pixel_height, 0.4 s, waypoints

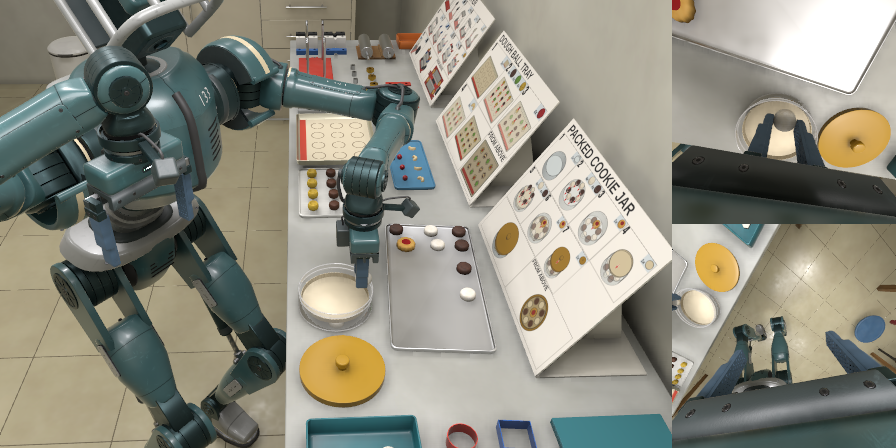R -233 490 630, 0 100 0, -60 0 -80, 110. L 56 741 835, 1 100 1, 4 0 -100, 29. Base. Camera 821, 1 60 80, 100 -1 0

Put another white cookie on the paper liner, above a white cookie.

R149231330 L357276071500500501498 B500500500
